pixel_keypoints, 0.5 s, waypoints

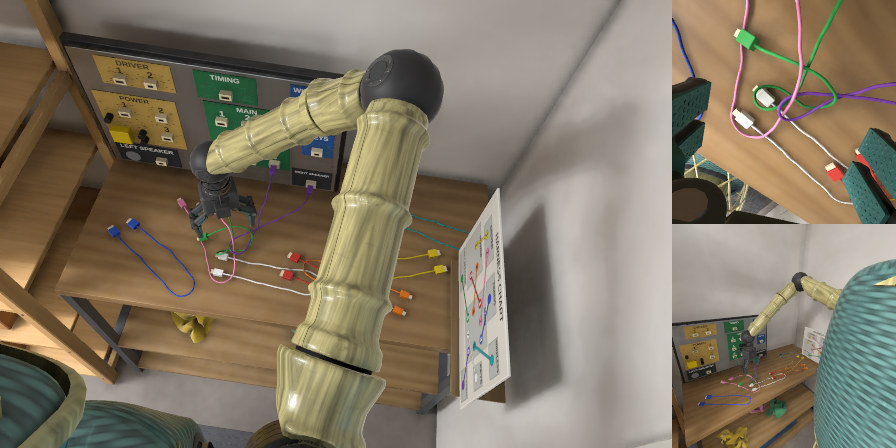R -270 0 1222, -6 55 83, 95 -22 22, 112. Camera 1954, 8 -52 -85

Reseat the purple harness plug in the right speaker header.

R388477514375532509412526498
